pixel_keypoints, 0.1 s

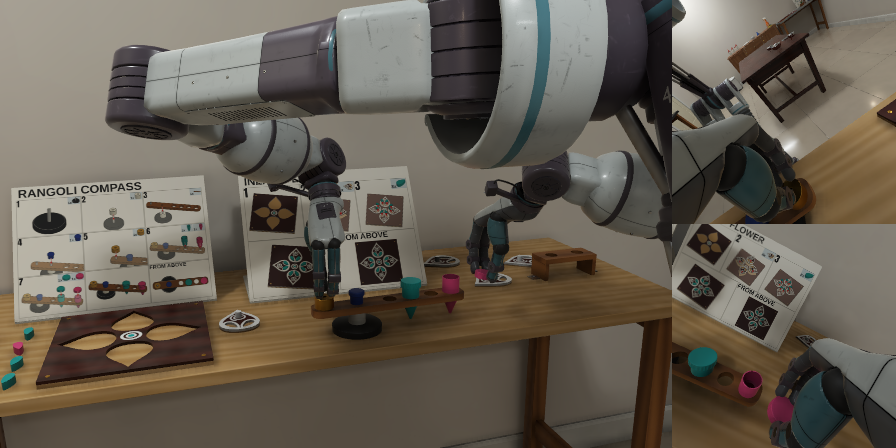R 305 91 1260, -9 97 23, -21 -24 95, 32, tips 22 32 152, 34 84 154, 8 84 153. L -23 119 1206, 3 97 25, -21 -24 95, 7, tips 21 -44 153, 34 -72 154, 9 -72 154. Base. Camera 514, -2 -97 -25

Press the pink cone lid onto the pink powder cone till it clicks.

R643458512635548516627540504t502524492i498489497m500489496 L485502501486587503488595498t500500500i500499500m500500500 B500500500
